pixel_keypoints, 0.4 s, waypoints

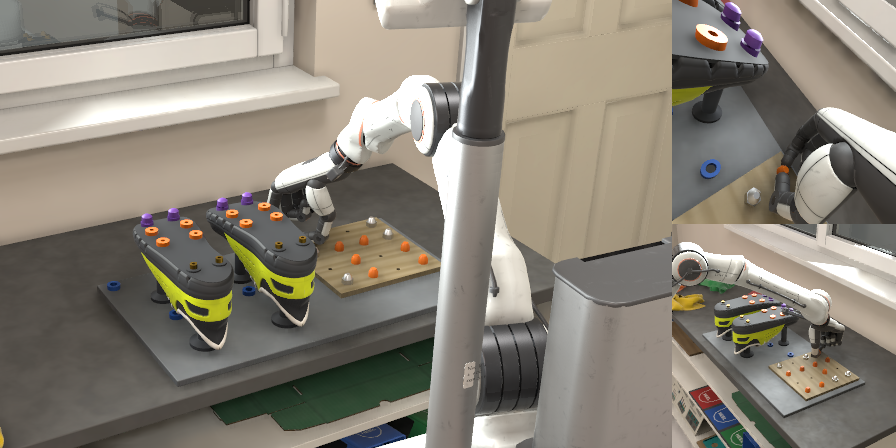R -71 33 2118, -4 90 44, -87 -25 42, 1, tips 24 49 154, 26 82 156, 9 62 94, -14 57 84, -30 58 76. Base. Camera 981, 4 -90 -44

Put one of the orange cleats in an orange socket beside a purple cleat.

R459412487461501488453498487t501507497i501493497m500501496r500502496l500501497
